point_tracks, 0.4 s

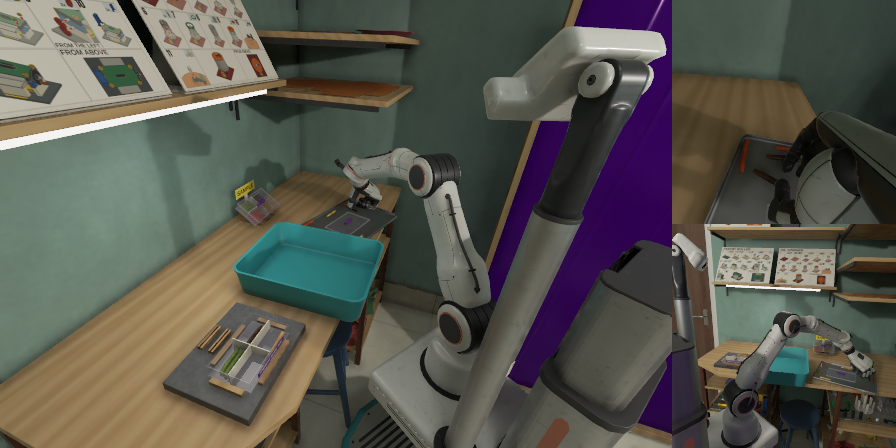R 87 -72 1413, -31 67 68, 76 -26 60, 2, tips 25 49 155, 26 84 157, 9 62 105, -14 57 94, -30 56 84. Base. Camera 652, 4 -87 -49
0: (364.6, 186.6, 1.332)
1: (352.9, 207.4, 1.407)
2: (356.5, 206.2, 1.420)
3: (0.025, 0.049, 0.155)
4: (0.026, 0.084, 0.157)
5: (0.009, 0.062, 0.105)
6: (-0.014, 0.057, 0.094)
7: (-0.030, 0.056, 0.084)
base: (0.000, 0.000, 0.000)

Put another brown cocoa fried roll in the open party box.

0: (364.0, 190.1, 1.338)
1: (352.5, 210.5, 1.414)
2: (356.2, 209.4, 1.427)
3: (0.024, 0.049, 0.155)
4: (0.025, 0.083, 0.156)
5: (0.008, 0.062, 0.105)
